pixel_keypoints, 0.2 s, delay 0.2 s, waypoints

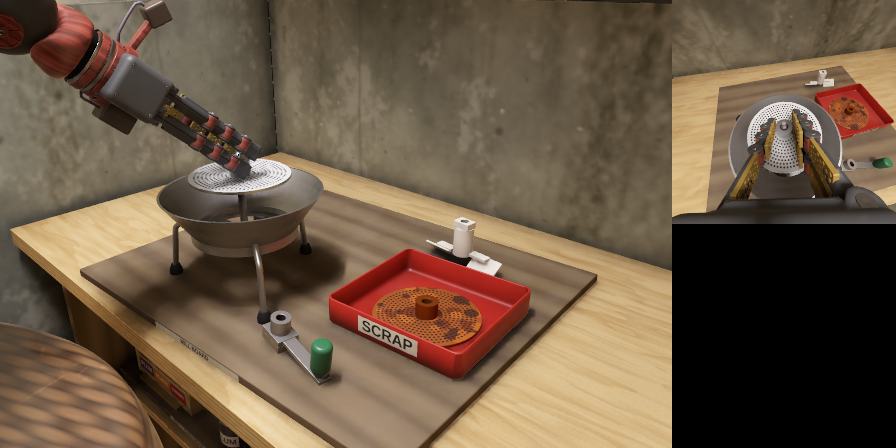R -127 -88 730, 63 40 66, 58 31 -75, 26. Camera 405, -2 -91 -40

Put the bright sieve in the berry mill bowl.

R319356521393423511406433524
